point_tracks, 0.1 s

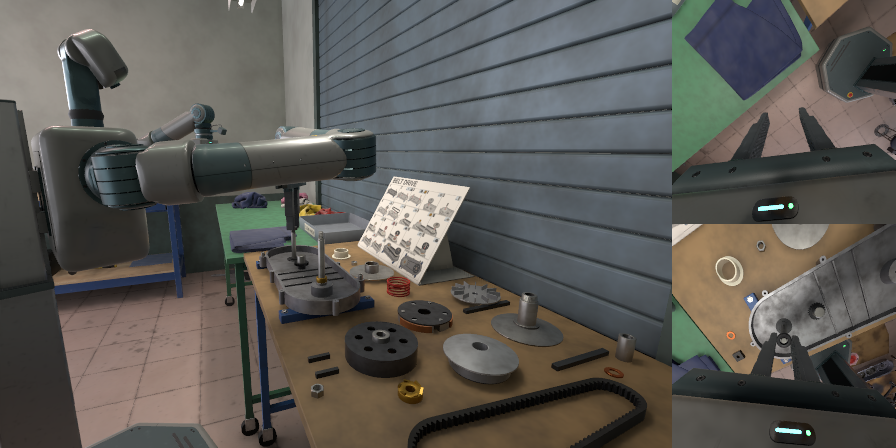R -133 3 1058, 1 98 21, -27 20 -94, 26. L -508 -167 1362, 1 98 21, -17 21 -96, 56. Base. Camera 1188, -1 -98 -21
0: (290.6, 185.2, 1.033)
1: (294.8, 222.5, 1.080)
2: (289.0, 225.6, 1.036)
10: (204.5, 150.0, 1.336)
11: (202.0, 181.8, 1.326)
12: (212.1, 180.0, 1.399)
base: (0.000, 0.000, 0.000)

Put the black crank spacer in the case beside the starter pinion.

0: (290.7, 189.1, 1.035)
1: (293.3, 227.1, 1.069)
2: (290.8, 228.5, 1.050)
10: (204.6, 150.0, 1.336)
11: (202.0, 181.8, 1.326)
12: (212.1, 180.0, 1.399)
base: (0.000, 0.000, 0.001)
